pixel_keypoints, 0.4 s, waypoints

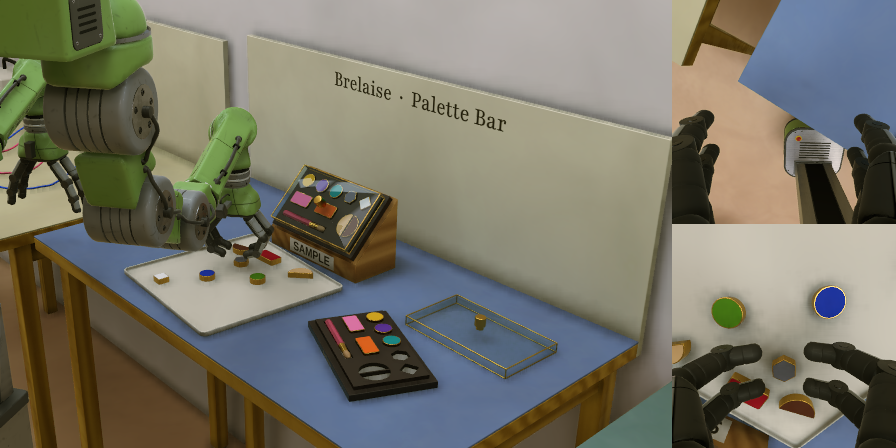R -194 61 1771, -1 93 38, -98 -8 19, 34, tips 18 -25 130, 18 24 130, -18 25 130, -18 -25 131. L -586 -50 1838, -1 92 38, 96 11 -25, 126, tips 18 74 147, 18 -74 147, -18 -74 147, -18 74 147. Base. Camera 772, 1 -92 -38

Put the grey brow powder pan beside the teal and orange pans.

R399463503412550503389547503i500500500m500500500r500500500 L207378500 B500500500
